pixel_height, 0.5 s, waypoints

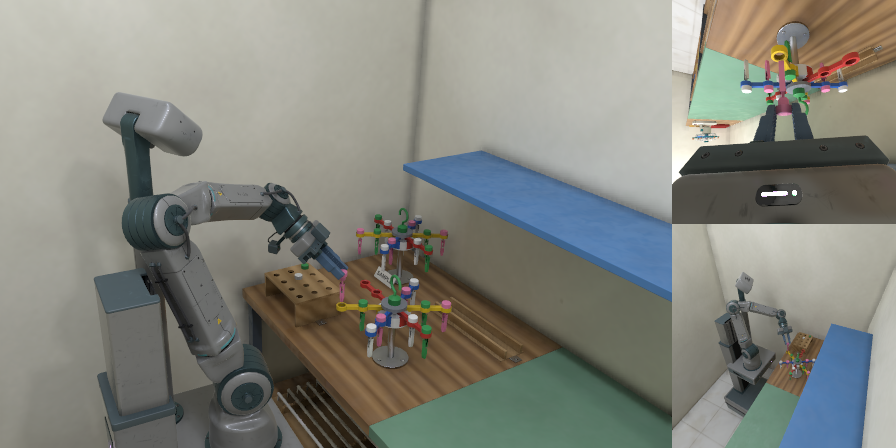R 30 694 1312, 73 66 -19, 26 -1 96, 21. Base. Camera 934, 1 40 92, 100 -3 0

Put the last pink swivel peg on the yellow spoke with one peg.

R340277221499500501479 B500500500
